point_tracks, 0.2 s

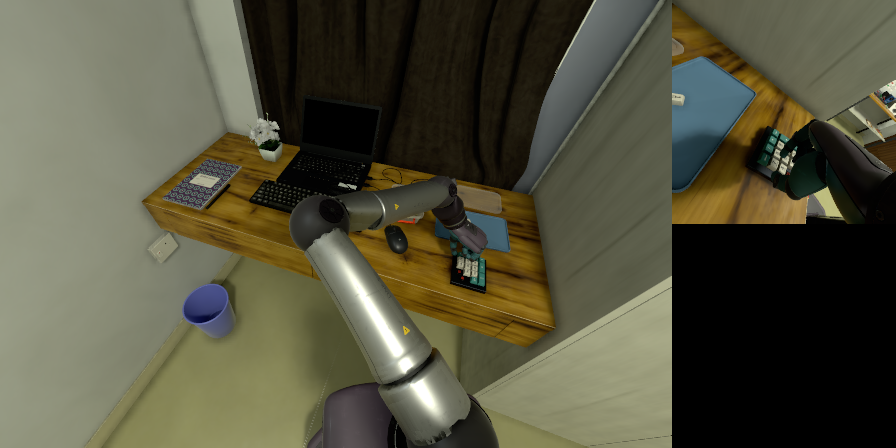R 361 85 787, 2 69 73, 93 26 -27, 12, tips 15 28 124, 15 66 125, 7 43 74, -10 40 66, -22 40 59. Base. Camera 694, 0 -68 -74
0: (476.1, 223.8, 0.700)
1: (455.4, 251.1, 0.791)
2: (467.2, 254.3, 0.783)
3: (0.015, 0.028, 0.124)
4: (0.015, 0.066, 0.125)
5: (0.007, 0.043, 0.074)
6: (-0.010, 0.040, 0.066)
7: (-0.022, 0.040, 0.059)
base: (0.000, 0.000, 0.000)

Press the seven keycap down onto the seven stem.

0: (484.9, 227.3, 0.695)
1: (453.1, 249.8, 0.788)
2: (463.5, 254.3, 0.786)
5: (0.006, 0.043, 0.074)
7: (-0.021, 0.039, 0.060)
